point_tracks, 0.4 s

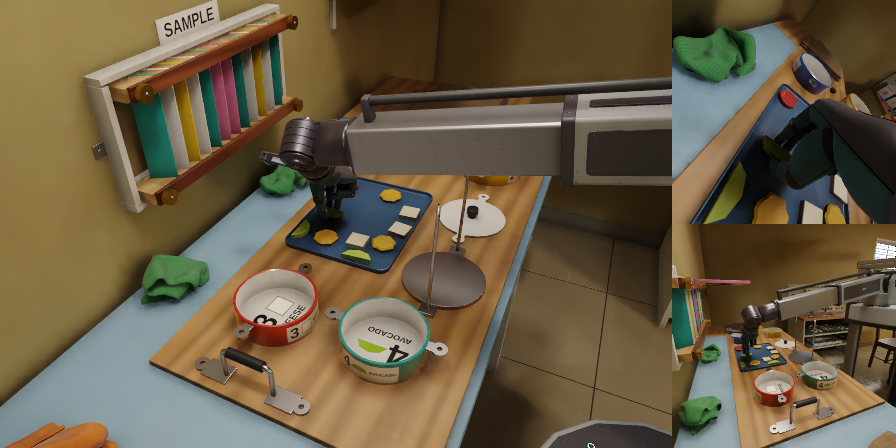R -14 -32 1069, 2 81 58, 46 -52 71, 17, tips 15 31 122, 23 63 123, 6 63 123, -8 28 69, -16 30 60. Base. Camera 640, -2 -81 -58
0: (326.2, 155.7, 1.000)
1: (323.9, 212.2, 1.056)
2: (332.4, 203.2, 1.083)
3: (0.015, 0.031, 0.122)
4: (0.023, 0.063, 0.123)
5: (0.006, 0.063, 0.123)
6: (-0.008, 0.028, 0.069)
7: (-0.016, 0.030, 0.060)
base: (0.000, 0.000, 0.000)

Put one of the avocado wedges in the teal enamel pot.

0: (335.6, 150.7, 0.912)
1: (334.6, 210.7, 0.973)
2: (339.4, 204.7, 0.990)
3: (0.015, 0.037, 0.120)
4: (0.023, 0.060, 0.123)
5: (0.006, 0.061, 0.122)
6: (-0.009, 0.030, 0.067)
7: (-0.017, 0.031, 0.061)
